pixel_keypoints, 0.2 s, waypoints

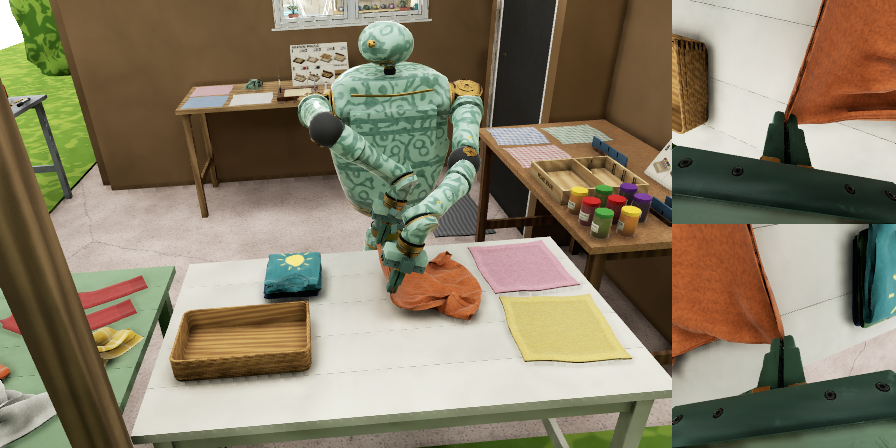R 138 49 1591, -27 85 44, -96 -21 -18, 2. L 149 168 1366, -28 85 45, 96 22 19, 3. Base. Camera 1736, -5 -88 -48

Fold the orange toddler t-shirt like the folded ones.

R553475502543525501539524502 L568541503555597502549596503 B500500500
